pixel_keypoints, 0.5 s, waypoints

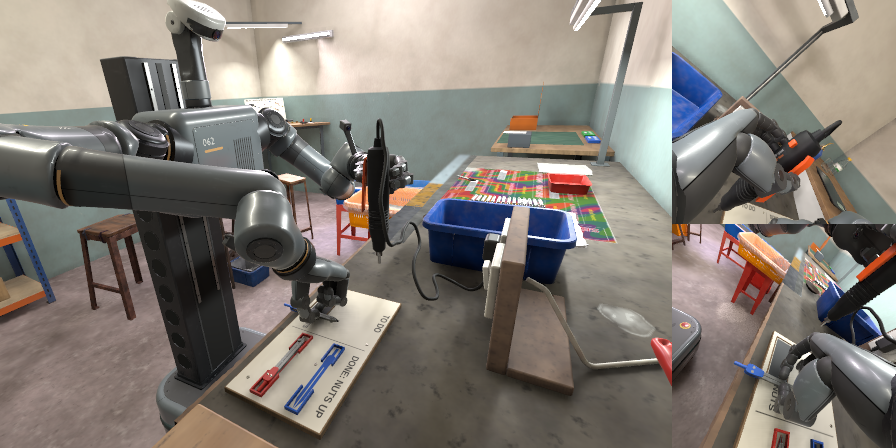R -26 155 583, 5 94 34, 65 -29 70, 0, tips 17 34 108, 24 53 109, 6 45 64, -13 40 58. L 74 -84 607, -30 38 -87, -95 -6 30, 40, tips 16 -18 124, 26 -75 124, 6 -75 125, -13 -39 59. Base. Camera 370, -5 -93 -37

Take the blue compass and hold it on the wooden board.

R479538500477641493490627507t500492500i501512500m500500506r500501505 L551404500528426496552427503t503481497i499510498m500508498r500499500 B500500500
